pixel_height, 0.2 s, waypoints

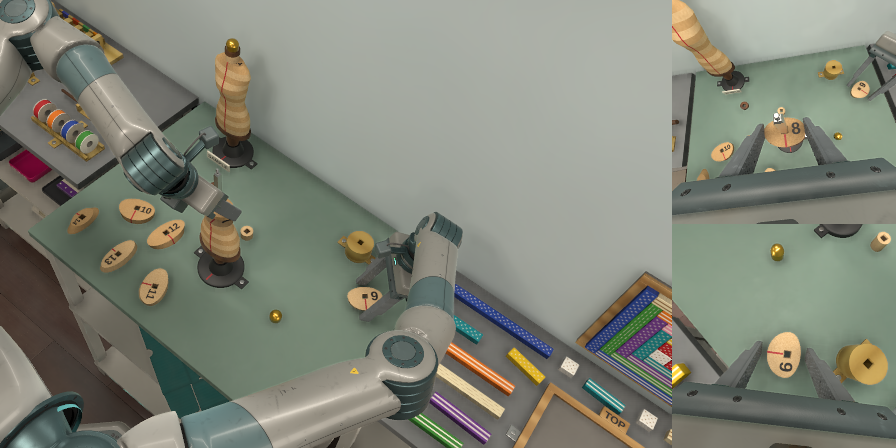R 212 1183 653, -38 93 -2, -7 0 100, 76. L -96 966 715, 30 86 41, 80 0 -60, 67. Base. Camera 1199, 10 81 58, 99 -13 0

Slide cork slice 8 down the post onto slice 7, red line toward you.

R364297017500501500500 L217208212501501500489 B499500500
